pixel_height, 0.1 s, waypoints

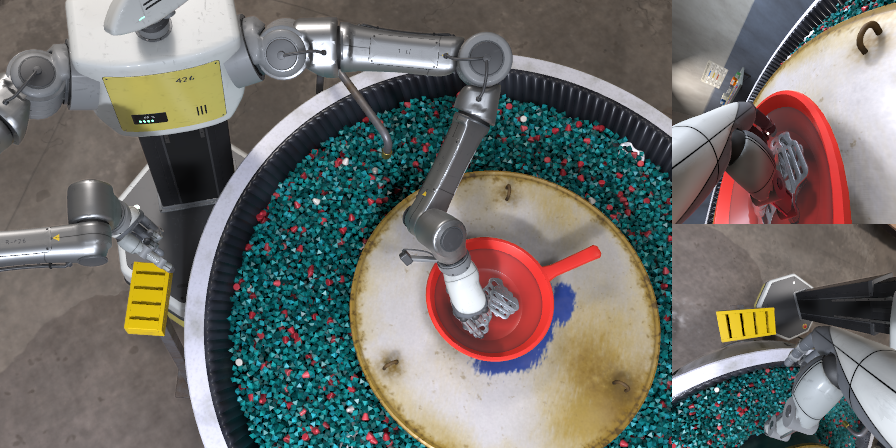R -260 1584 550, 67 63 -40, -30 72 63, 53, tips 11 3 134, 16 99 135, 6 47 80, -11 43 72. L 362 1702 492, 34 94 7, -30 3 95, 68, tips 9 6 134, 16 -108 135, 7 -47 80, -11 -43 71. Base. Camera 1885, 5 93 37, 100 -5 0

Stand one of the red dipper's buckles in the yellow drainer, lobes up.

R161258301501500500501t500500500i500500500m500500499r500500500 L469308183500500501501t500500500m500500500r500500500 B501500500
